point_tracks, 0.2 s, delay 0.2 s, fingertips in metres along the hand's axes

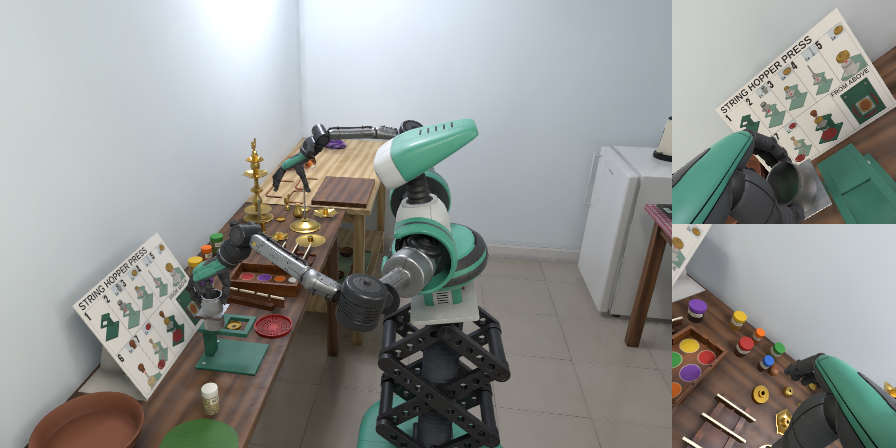R -157 -126 1962, 0 91 41, -99 -6 14, 96, tips 15 -12 123, 21 106 124, 4 106 125, -13 107 122, -28 104 102. L -315 188 1395, -3 91 42, 99 9 -13, 44, tips 15 -16 125, 24 -75 125, 6 -75 125, -10 -43 56, -22 -42 51. Base. Camera 1748, 0 -91 -41
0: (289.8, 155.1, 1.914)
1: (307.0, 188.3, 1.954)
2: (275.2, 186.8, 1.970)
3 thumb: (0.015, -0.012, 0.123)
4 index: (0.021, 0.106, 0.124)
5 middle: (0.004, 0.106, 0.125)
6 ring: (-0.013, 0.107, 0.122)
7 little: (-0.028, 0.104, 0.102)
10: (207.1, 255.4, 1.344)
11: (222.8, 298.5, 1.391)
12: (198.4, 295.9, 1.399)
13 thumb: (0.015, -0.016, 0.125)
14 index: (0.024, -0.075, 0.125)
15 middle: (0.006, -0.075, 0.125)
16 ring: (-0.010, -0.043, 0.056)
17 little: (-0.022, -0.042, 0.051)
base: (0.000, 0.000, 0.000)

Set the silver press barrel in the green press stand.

0: (289.9, 155.0, 1.914)
1: (307.0, 188.3, 1.954)
2: (275.2, 186.7, 1.970)
10: (228.1, 248.8, 1.395)
11: (240.1, 290.2, 1.443)
12: (222.0, 288.2, 1.450)
13 thumb: (0.017, -0.046, 0.117)
14 index: (0.022, -0.060, 0.122)
15 middle: (0.006, -0.060, 0.121)
16 ring: (-0.011, -0.043, 0.056)
17 little: (-0.021, -0.042, 0.051)
